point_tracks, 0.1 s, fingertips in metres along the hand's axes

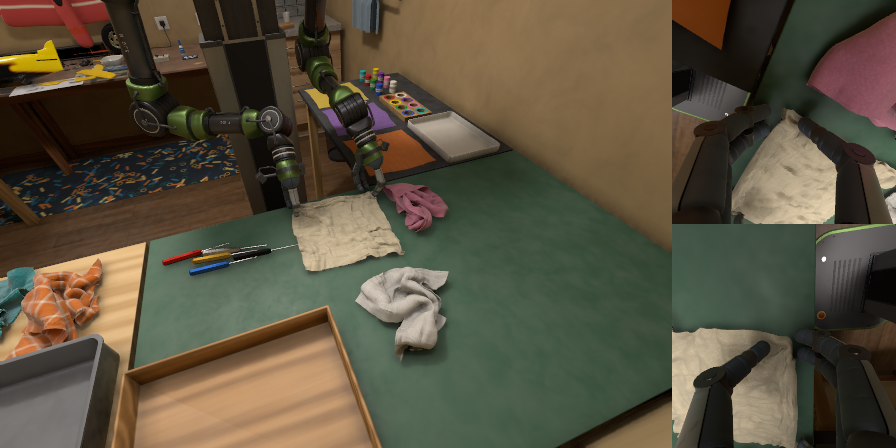R -121 -50 887, 6 77 63, -32 -59 75, 28, tips 0 -24 145, 12 21 147, -12 22 146. L 101 -108 933, 6 77 63, 65 45 -61, 29, tips 0 24 145, 12 -22 146, -12 -23 146. Base. Camera 600, -4 -71 -70
0: (286.8, 169.8, 0.811)
1: (295.4, 210.7, 0.869)
2: (291.8, 201.6, 0.905)
3 thumb: (0.000, -0.024, 0.145)
4 index: (0.012, 0.021, 0.147)
5 middle: (-0.012, 0.022, 0.146)
10: (368.3, 152.0, 0.857)
11: (373.8, 191.1, 0.918)
12: (362.4, 185.0, 0.948)
13 thumb: (0.000, 0.024, 0.145)
14 index: (0.012, -0.022, 0.146)
15 middle: (-0.012, -0.023, 0.146)
base: (0.000, 0.000, 0.000)

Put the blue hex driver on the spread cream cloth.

0: (286.3, 168.9, 0.809)
1: (295.4, 210.9, 0.863)
2: (291.0, 199.8, 0.907)
3 thumb: (0.000, -0.032, 0.146)
4 index: (0.012, 0.031, 0.146)
5 middle: (-0.012, 0.031, 0.146)
10: (368.4, 151.2, 0.855)
11: (373.9, 190.4, 0.916)
12: (362.6, 184.4, 0.946)
13 thumb: (0.000, 0.023, 0.145)
14 index: (0.012, -0.023, 0.146)
15 middle: (-0.012, -0.022, 0.147)
